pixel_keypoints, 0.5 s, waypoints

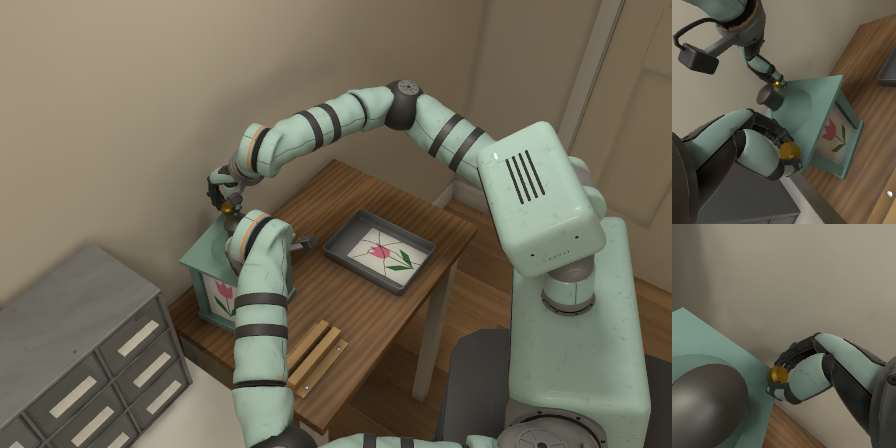R -202 -31 1125, 0 70 72, -79 -44 42, 20, tips 13 23 104, 20 57 105, 6 56 105. L -151 86 1013, 0 70 72, 60 57 -56, 20, tips 13 -23 104, 20 -56 105, 5 -56 106. Base. Camera 990, 0 -69 -72

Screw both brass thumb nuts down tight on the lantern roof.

R383401499390481500394467500t501511497i499495499m500494498 L402501499407583503414567497t500489497i499507498m500506498 B500500500
